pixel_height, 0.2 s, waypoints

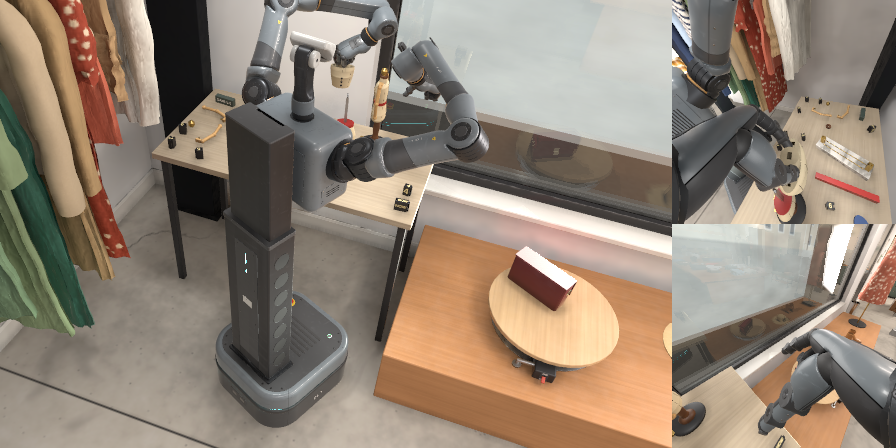R 359 955 1664, -5 87 50, 99 -1 11, 67, tips 17 -10 123, 29 103 124, 6 44 75, -13 40 67. L 101 982 1888, -12 90 42, 90 -8 43, 15, tips 18 -22 123, 25 -61 125, 6 -45 63, -14 -43 56. Base. Camera 1428, 5 68 73, 100 -8 0

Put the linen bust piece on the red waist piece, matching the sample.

R423092473500500500499t500500500i500500500m500501500r500500500 L348063455500497499485t503483496i499516495m500500500r500500500 B500500500
